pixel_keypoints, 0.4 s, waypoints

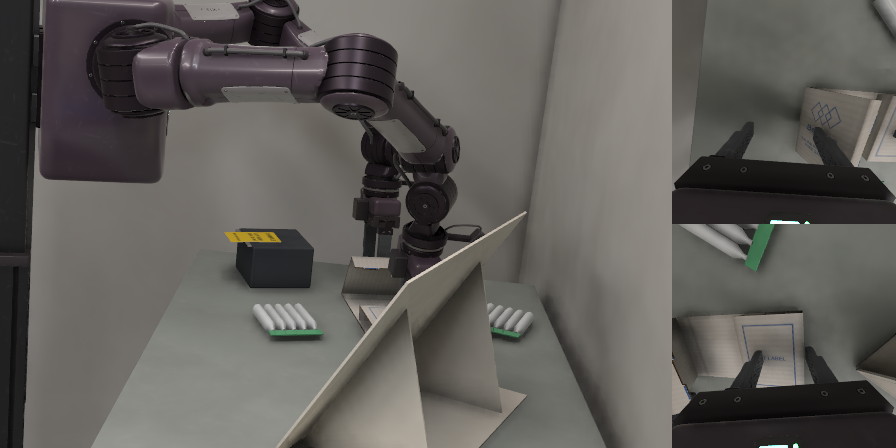R 116 147 1765, -13 90 42, 19 44 -88, 60. L 69 69 1979, -8 98 17, 21 18 -96, 85. Base. Camera 617, 10 -96 -26

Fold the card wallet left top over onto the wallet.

R581547503563630503575669500 L540485509540595516527566514 B500500500
